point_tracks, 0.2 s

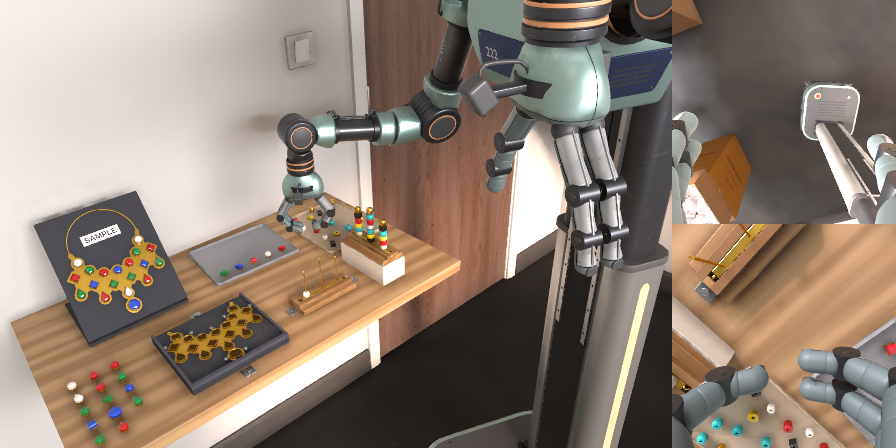R -64 14 1269, 7 87 49, -100 5 6, 20, tips 0 -19 129, 12 17 130, -12 18 131. L 180 -11 486, 8 87 49, -29 -45 84, 126, tips 0 75 145, 12 -74 147, -12 -74 147. Base. Camera 739, -8 -87 -49
0: (301.4, 181.6, 1.210)
1: (315.6, 228.6, 1.267)
2: (298.1, 229.5, 1.270)
3: (0.000, -0.019, 0.129)
4: (0.012, 0.017, 0.130)
5: (-0.012, 0.018, 0.131)
10: (556.8, 73.3, 0.427)
11: (495.7, 177.9, 0.548)
12: (598.0, 251.4, 0.425)
13: (0.000, 0.075, 0.145)
14: (0.012, -0.074, 0.147)
15: (-0.012, -0.074, 0.147)
base: (0.000, 0.000, 0.000)

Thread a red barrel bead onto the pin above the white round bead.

0: (304.7, 179.1, 1.265)
1: (318.2, 223.7, 1.325)
2: (301.5, 225.6, 1.323)
10: (557.4, 73.6, 0.427)
11: (496.1, 178.3, 0.547)
12: (598.6, 251.8, 0.424)
